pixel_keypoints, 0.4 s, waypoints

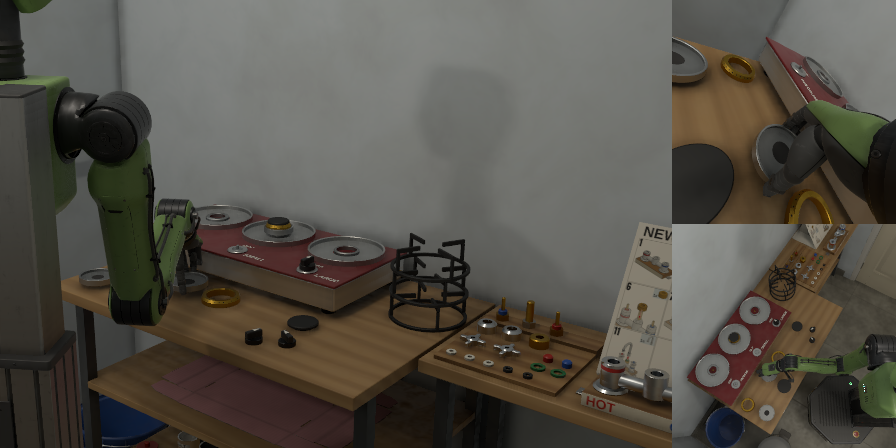R -342 126 2015, 6 93 36, -1 -36 93, 90, tips 15 -4 125, 24 101 126, 6 101 125, -10 42 58. Base. Camera 1559, 2 -95 -30

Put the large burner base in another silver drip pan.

R338490484342577488348551482t501529501i499486503m500484500r500500499 B500500500
